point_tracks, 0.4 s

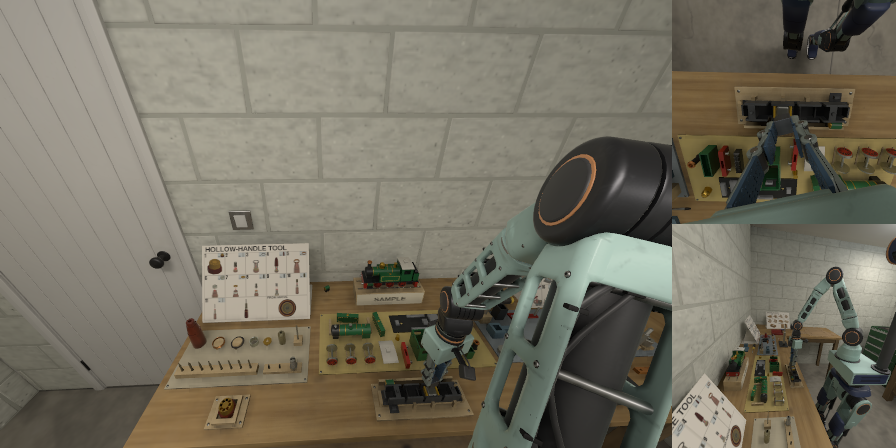R 266 413 613, 0 87 49, -95 16 -28, 26. Base. Camera 759, 0 -88 -48
0: (442.4, 347.5, 0.555)
1: (439.1, 371.1, 0.619)
2: (425.3, 377.0, 0.607)
base: (0.000, 0.000, 0.000)

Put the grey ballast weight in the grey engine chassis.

0: (442.7, 347.5, 0.555)
1: (437.8, 371.8, 0.618)
2: (427.2, 376.2, 0.608)
base: (0.000, 0.044, 0.000)
